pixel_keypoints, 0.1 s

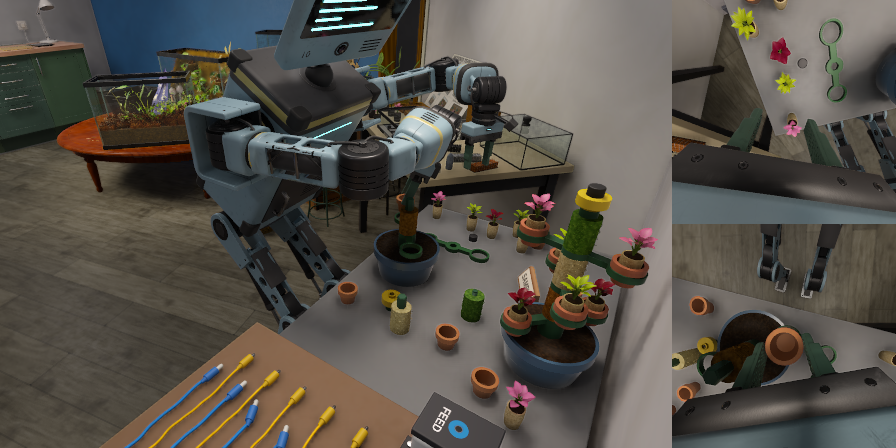R 187 -74 1082, -31 79 52, 17 -50 85, 48. L 413 -180 1198, 2 86 50, -91 22 -35, 58. Base. Camera 1373, -2 -86 -50

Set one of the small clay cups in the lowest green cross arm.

R588401502569466505569452499 L645347500 B500500500
